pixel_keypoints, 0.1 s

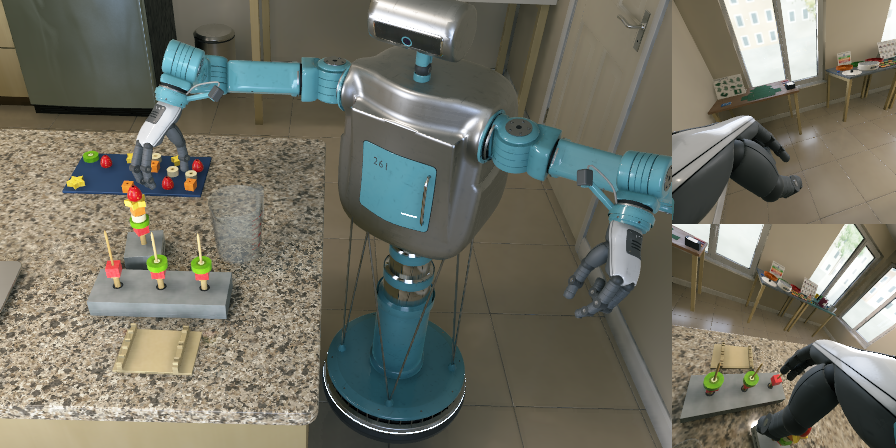R -336 -100 1285, 9 84 53, -66 45 -61, 66, tips 16 6 124, 21 87 125, 4 87 125. L 373 120 1001, -53 70 48, -12 -62 78, 14, tips 15 -27 124, 15 -67 125, 7 -44 74. Base. Camera 991, 4 -78 -62

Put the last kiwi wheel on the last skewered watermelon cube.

R306327531338398528299422530t500500500i500500500m500500500 L796535500734600501744627498t500500500i500501500m500500500 B500500500
